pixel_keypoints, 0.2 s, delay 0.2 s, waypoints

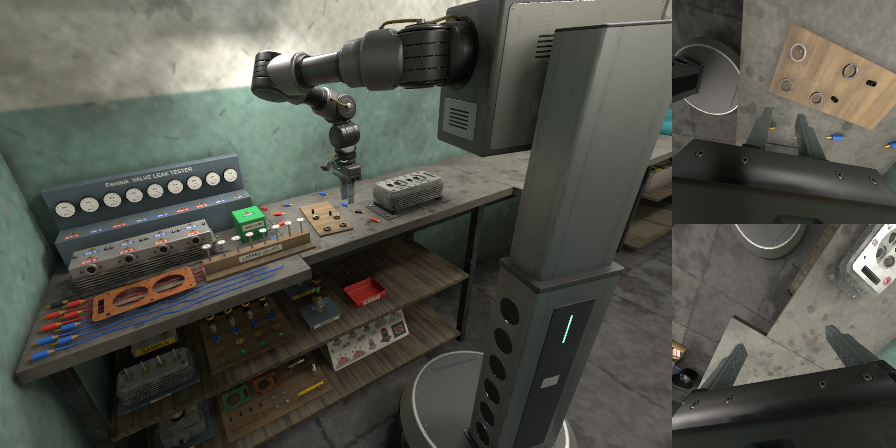R 588 -376 1184, 6 89 45, -97 -6 25, 110. L 39 -87 1125, 6 89 45, -48 -37 79, 33. Base. Camera 1341, -6 -89 -45

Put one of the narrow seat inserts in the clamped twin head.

R670285499685339500645340499 L504432509502478509510486510 B500500500
